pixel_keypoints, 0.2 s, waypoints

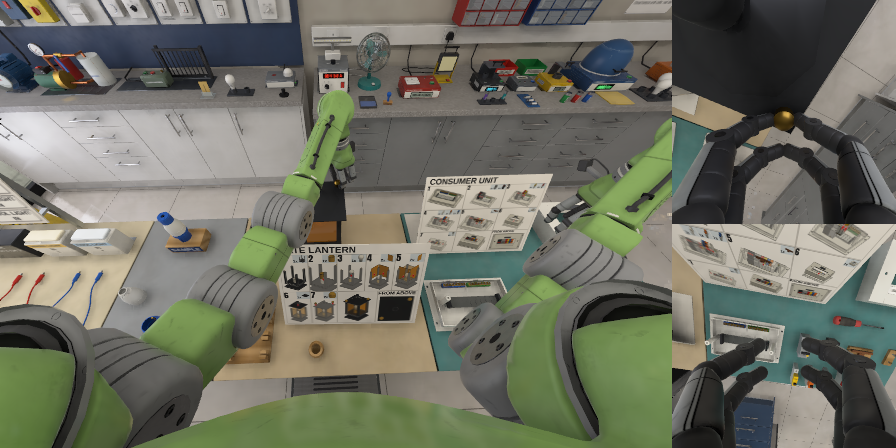R 588 -4 576, 0 55 83, 97 -19 13, 39, tips 18 -27 147, 18 28 146, -18 28 146, -18 -28 146. L 22 -151 763, 10 51 86, -47 -74 49, 17, tips 20 16 146, 18 -17 147, -18 -6 142, -18 5 142. Base. Head -2 56. Camera 790, 0 -55 -83

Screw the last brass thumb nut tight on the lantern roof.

R774449501716499499737493501m500500500r500501500 L503391500504429494507437503t498483492i502528486m500513493r500486493 B500500500
